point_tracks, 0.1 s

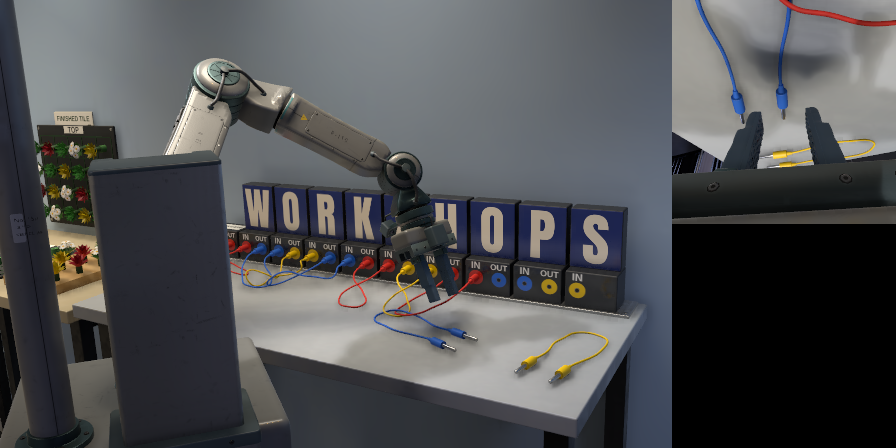R 188 120 1263, 33 94 -12, 76 -19 62, 38. Base. Camera 1371, -5 -97 -23
0: (418.1, 227.0, 1.277)
1: (430.2, 294.9, 1.245)
2: (452.2, 286.8, 1.281)
base: (0.000, 0.000, 0.000)

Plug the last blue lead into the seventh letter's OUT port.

0: (417.9, 227.8, 1.275)
1: (429.5, 295.8, 1.243)
2: (451.9, 287.9, 1.278)
